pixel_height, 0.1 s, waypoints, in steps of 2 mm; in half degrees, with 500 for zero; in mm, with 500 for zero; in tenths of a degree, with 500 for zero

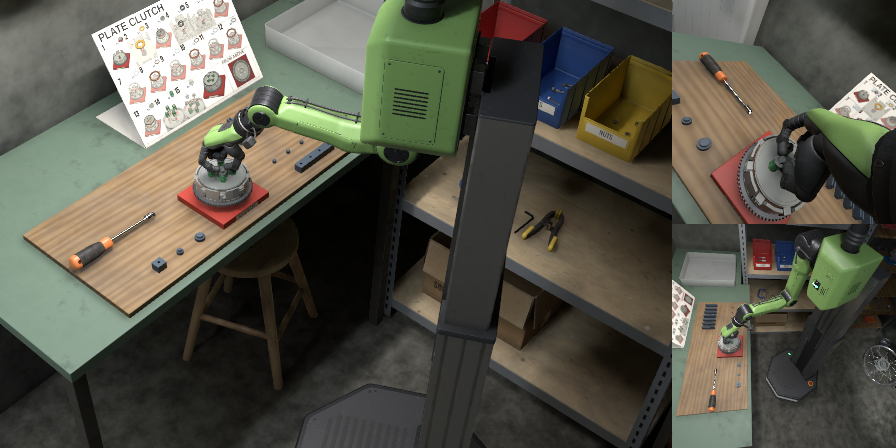R -204 1351 1588, 1 100 0, -94 1 35, 0, tips 10 37 107, 26 53 108, 7 44 70, -10 42 62. Base. Camera 2317, 3 69 73, 100 -4 0

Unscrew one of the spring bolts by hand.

R221170483500500501504t506495500i494507501m500500500r500500500 B500500500
